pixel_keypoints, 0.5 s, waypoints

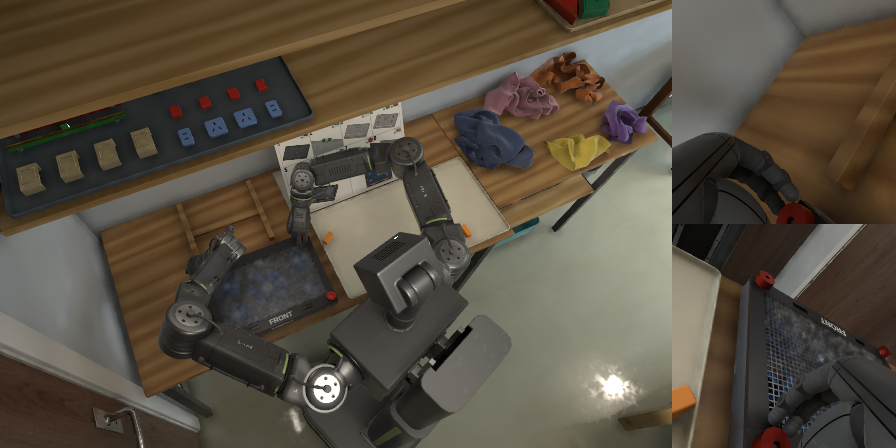R -98 34 1464, -4 47 88, -12 87 -47, 28, tips 13 19 104, 20 59 105, 5 60 105, -8 34 55, -18 33 50. L -381 138 1394, -4 47 88, 100 -3 6, 27, tips 13 -19 104, 20 -59 105, 5 -59 105, -8 -34 55, -18 -33 50. Base. Camera 1362, 4 -47 -88

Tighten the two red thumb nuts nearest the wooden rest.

R466487500471511496463519505t501513498i499492499m500491499r500500500l500500500 L360544500373571498364568502t501482496i499509498m500510497r500500499l500500499
